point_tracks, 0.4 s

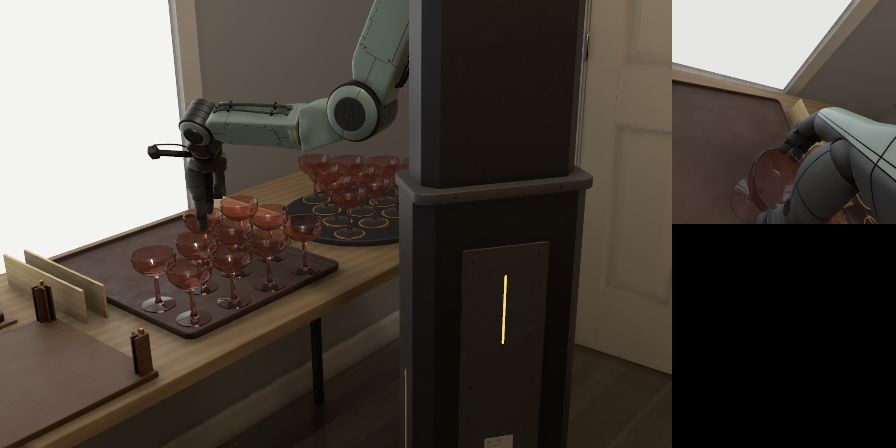R -280 -20 1824, 3 93 36, -11 -35 93, 81, tips 20 7 149, 31 108 150, 8 106 150, -13 48 80. Camera 1509, -3 -94 -35
0: (197.8, 158.9, 1.782)
1: (201.8, 221.7, 1.777)
2: (203.4, 205.4, 1.871)
3: (0.020, 0.007, 0.149)
4: (0.031, 0.108, 0.150)
5: (0.008, 0.106, 0.150)
6: (-0.013, 0.048, 0.080)

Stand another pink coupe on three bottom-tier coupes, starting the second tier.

0: (197.9, 160.2, 1.782)
1: (202.0, 221.4, 1.786)
2: (203.3, 208.0, 1.863)
3: (0.020, 0.017, 0.149)
4: (0.031, 0.103, 0.150)
5: (0.008, 0.101, 0.149)
6: (-0.013, 0.048, 0.077)
